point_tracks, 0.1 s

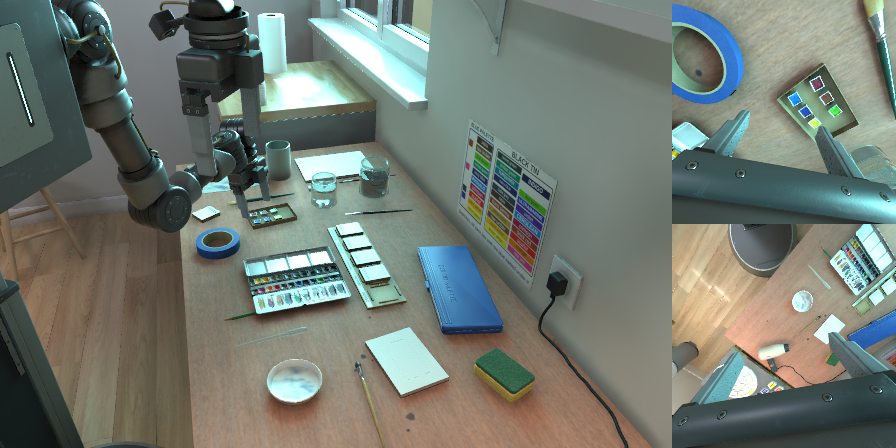R -129 -98 646, 0 85 53, 30 -51 81, 110. L -217 -51 1423, 14 85 51, 47 -51 72, 86. Base. Camera 786, 0 -85 -53
0: (218.4, 43.0, 0.582)
1: (203.6, 165.6, 0.593)
2: (252.7, 124.7, 0.698)
10: (245.0, 163.9, 1.363)
11: (266.1, 194.9, 1.461)
12: (243.4, 213.7, 1.385)
base: (0.000, 0.000, 0.000)

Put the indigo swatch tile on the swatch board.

0: (218.7, 43.1, 0.582)
1: (203.9, 165.6, 0.593)
2: (252.9, 124.7, 0.698)
10: (229.4, 162.4, 1.382)
11: (250.8, 193.4, 1.481)
12: (224.9, 210.9, 1.409)
